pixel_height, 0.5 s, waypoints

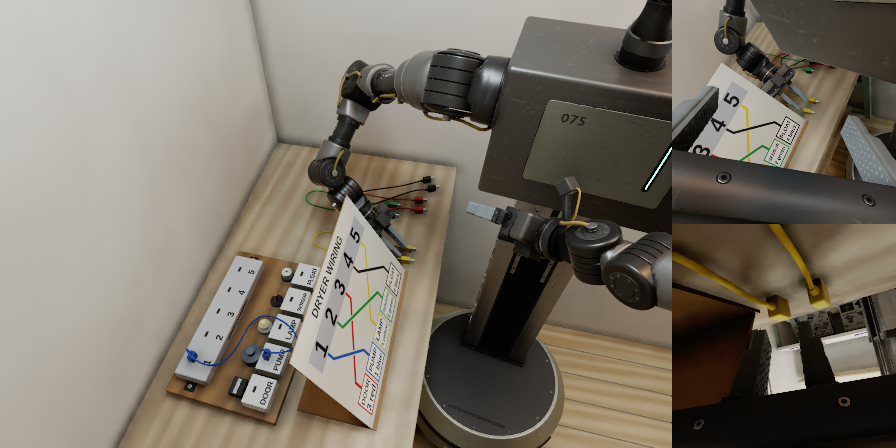R 111 1013 754, 67 60 -44, 55 0 83, 25. L 258 671 562, -42 50 76, 82 57 8, 110. Base. Camera 1058, -4 77 64, 100 6 0

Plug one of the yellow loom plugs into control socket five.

R402257017500500500500 L496217387 B500500500
